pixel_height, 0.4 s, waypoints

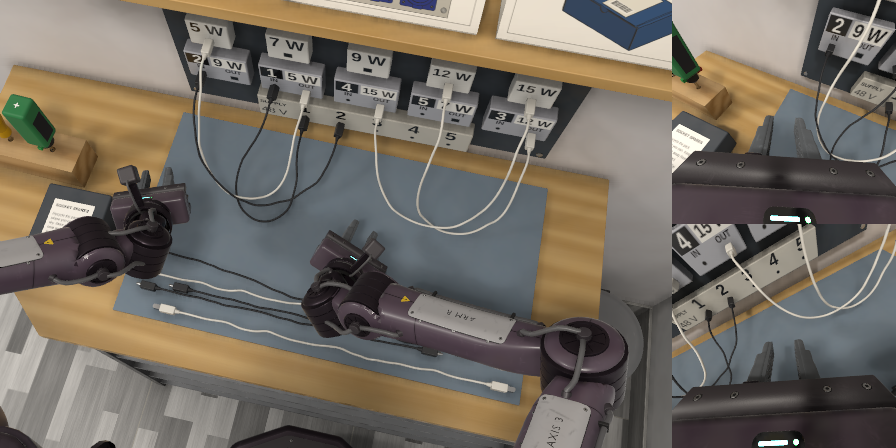R 50 1078 395, 26 58 77, 84 26 -48, 27. L -292 1023 475, -12 58 81, 99 0 15, 27. Base. Camera 1202, 0 93 36, 100 0 0

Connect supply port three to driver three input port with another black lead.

R397271114491540490500 L145209139500450500500 B500500500
